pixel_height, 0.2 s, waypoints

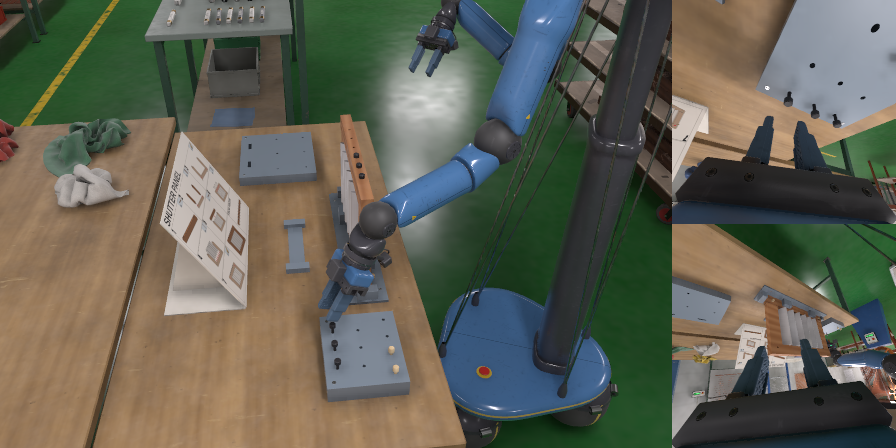R 232 640 1633, -45 68 -58, 79 0 -61, 45. L -30 873 899, -45 87 -21, 43 0 -90, 30. Base. Camera 982, -1 59 81, 100 2 0

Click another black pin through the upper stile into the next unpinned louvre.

R420068341 L329311100 B500500500
